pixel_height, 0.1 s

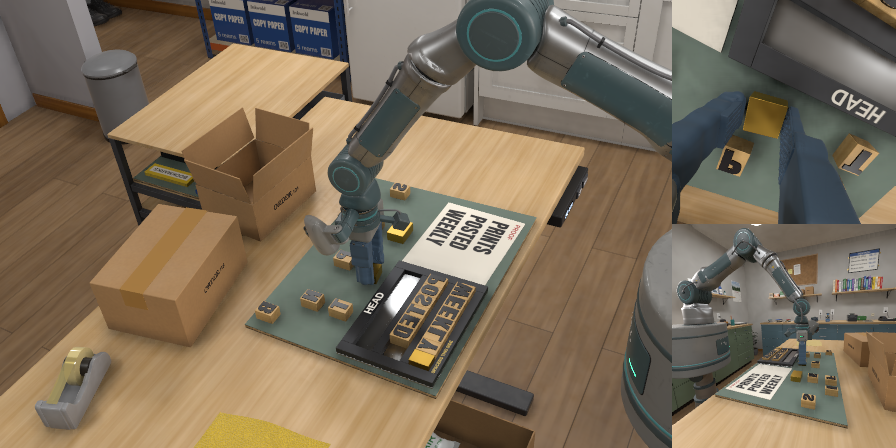R -40 954 1041, -1 100 0, -36 0 -93, 40. Base. Camera 982, -6 62 78, 99 10 0

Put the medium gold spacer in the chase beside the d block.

R365275028500500500489 B500500500
